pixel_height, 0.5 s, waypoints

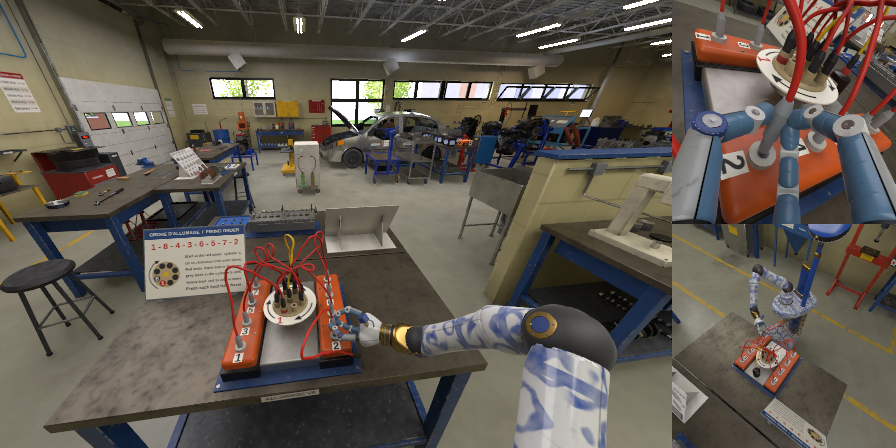R -3 599 487, -90 18 39, 42 12 90, 9, tips 0 -18 146, 8 7 142, -3 8 141. Base. Camera 752, 0 46 89, 100 0 0

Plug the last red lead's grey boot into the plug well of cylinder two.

R335323142500500502498t500525486i484482485m515485486 B500500500
